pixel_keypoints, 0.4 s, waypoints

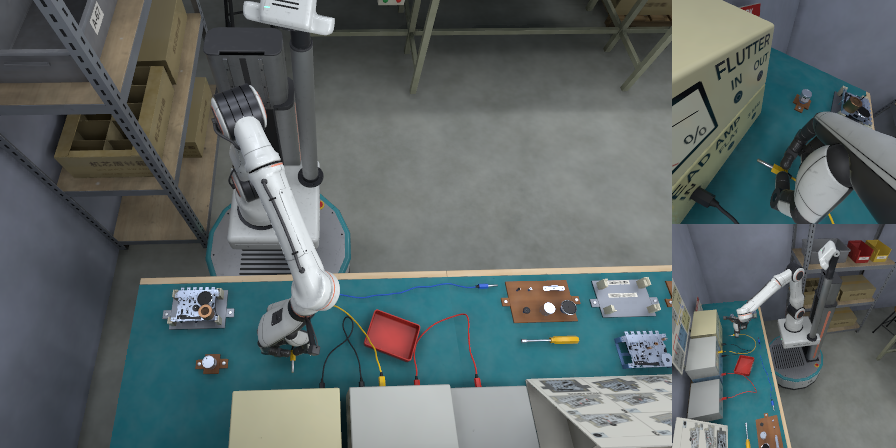R -113 337 1097, 24 63 74, -97 15 18, 0, tips 25 52 155, 26 78 157, 9 64 89, -15 61 79, -32 60 72. Base. Camera 1164, 1 -44 -90

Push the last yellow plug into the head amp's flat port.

R441688482460715483453716483t501508496i502491495m500500501r500500500l501500500 B500500500
